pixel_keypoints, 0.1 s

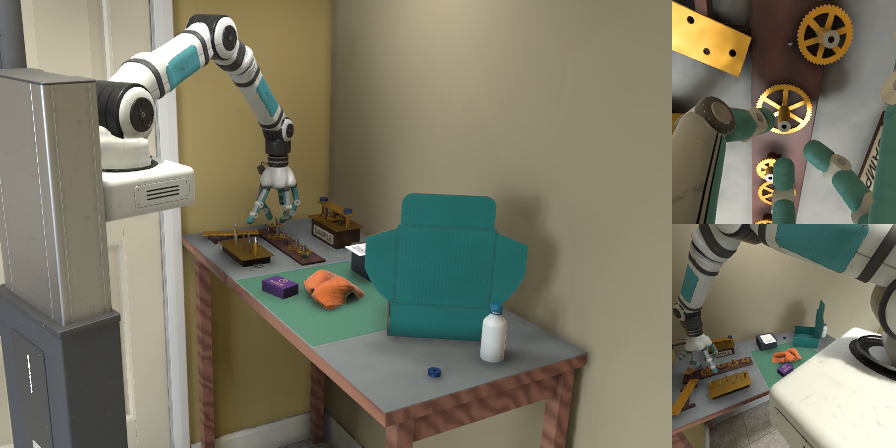R -167 -21 2092, -2 96 29, 94 12 -32, 33, tips 0 -25 147, 110 -35 132, 14 20 147, -14 20 147, -110 -35 132. Camera 663, 2 -96 -29

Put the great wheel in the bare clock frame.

R442428500434487500449490501t500503500i503499497m498497500r502497500l497499497
